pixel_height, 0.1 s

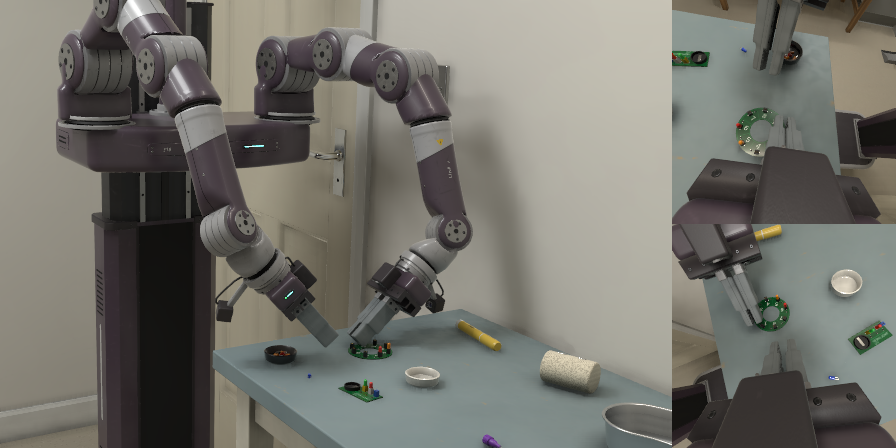R -1 451 1321, 63 74 22, 32 1 -95, 11. L 55 474 1390, -63 69 -34, -47 0 88, 5. Camera 493, 1 21 98, 100 -4 0

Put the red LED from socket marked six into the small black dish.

R354331043500500500500 L358336015501500499495
